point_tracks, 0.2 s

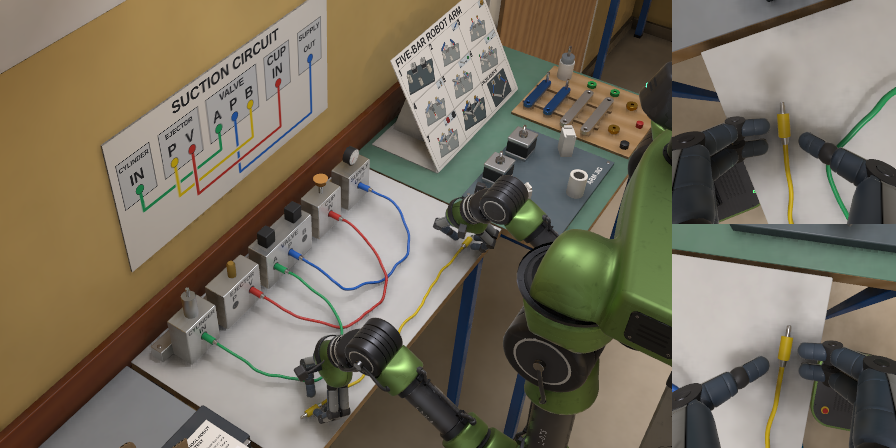R 285 38 1919, 10 46 88, 94 26 -24, 27, tips 0 -23 129, 12 22 131, -12 21 131. L -38 335 1614, -29 78 55, -49 -62 61, 28, tips 0 23 130, 12 -22 131, -12 -22 130. Base. Camera 1384, 0 -72 -70
0: (466.3, 214.6, 1.814)
1: (454.3, 237.5, 1.925)
2: (475.2, 243.1, 1.914)
3: (0.000, -0.023, 0.129)
4: (0.012, 0.022, 0.131)
5: (-0.012, 0.021, 0.131)
10: (333.6, 359.2, 1.549)
11: (308.4, 394.9, 1.629)
12: (320.8, 414.2, 1.600)
13: (0.000, 0.023, 0.130)
14: (0.012, -0.022, 0.131)
15: (-0.012, -0.022, 0.130)
base: (0.000, 0.000, 0.000)

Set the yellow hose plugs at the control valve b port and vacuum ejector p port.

0: (466.7, 213.0, 1.834)
1: (454.0, 242.3, 1.938)
2: (474.3, 248.7, 1.924)
4: (0.012, 0.021, 0.131)
10: (323.8, 366.2, 1.552)
11: (307.8, 400.4, 1.641)
12: (321.6, 418.7, 1.612)
15: (-0.012, -0.023, 0.131)
